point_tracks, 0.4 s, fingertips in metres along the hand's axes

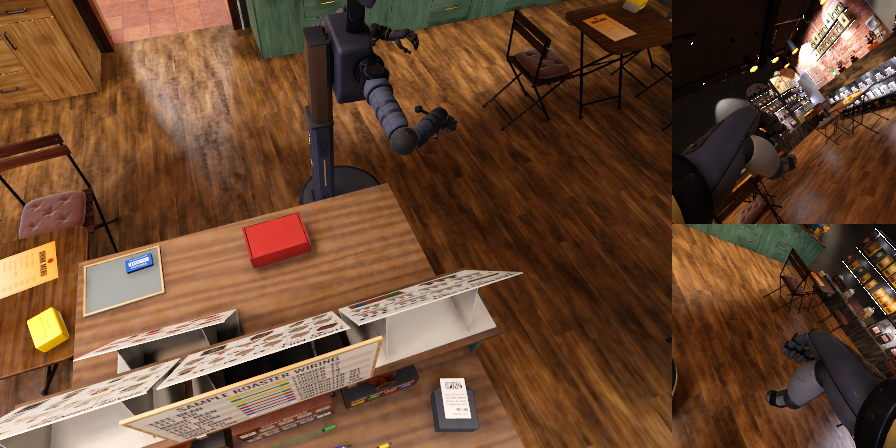R 470 -407 1781, 6 51 86, 60 -71 37, 63, tips 15 8 125, 21 86 125, 4 86 126, -13 86 122, -27 88 109. L 389 -892 2023, 72 60 36, -58 23 78, 27, tips 15 -26 124, 21 -68 125, 4 -68 126, -13 -68 121, -27 -70 109. Base. Camera 1382, -1 -57 -82
0: (444.1, 112.6, 1.678)
1: (434.8, 138.3, 1.766)
2: (444.1, 126.8, 1.797)
3 thumb: (0.015, 0.008, 0.125)
4 index: (0.021, 0.086, 0.125)
5 middle: (0.004, 0.086, 0.126)
6 ring: (-0.013, 0.086, 0.122)
7 little: (-0.027, 0.088, 0.109)
10: (395.7, 30.2, 1.981)
11: (407.9, 51.0, 2.042)
12: (414.6, 45.7, 2.005)
13 thumb: (0.015, -0.026, 0.124)
14 index: (0.021, -0.068, 0.125)
15 middle: (0.004, -0.068, 0.126)
16 ring: (-0.013, -0.068, 0.121)
17 little: (-0.027, -0.070, 0.109)
base: (0.000, 0.000, 0.000)

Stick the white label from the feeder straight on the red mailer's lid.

0: (444.1, 112.6, 1.678)
1: (434.7, 138.3, 1.766)
2: (444.0, 126.8, 1.797)
5 middle: (0.004, 0.086, 0.125)
6 ring: (-0.012, 0.087, 0.122)
10: (395.7, 30.1, 1.980)
11: (407.9, 50.9, 2.041)
12: (414.6, 45.7, 2.005)
base: (0.093, 0.000, -0.004)
